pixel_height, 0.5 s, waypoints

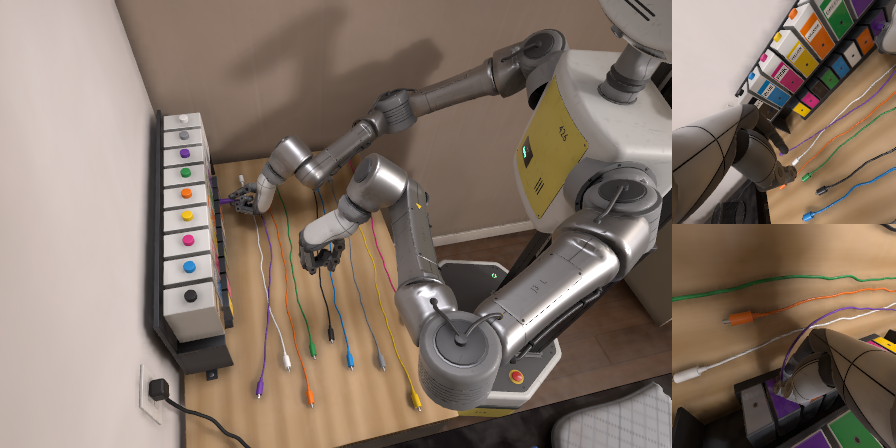R -236 909 770, -91 36 21, 15 76 -64, 0, tips 17 42 135, 17 59 136, 7 48 68, -11 47 60. L 4 768 477, 6 96 -26, 97 0 23, 11, tips 15 -31 134, 17 -70 136, 7 -47 81, -11 -43 71. Base. Camera 966, 4 79 61, 100 -4 0

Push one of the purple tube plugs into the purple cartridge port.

R233199056500500501510t499489500i499511499m500499511r500497511 L320267196500500500501t500500500i500499500m500501500r500500500 B500500501
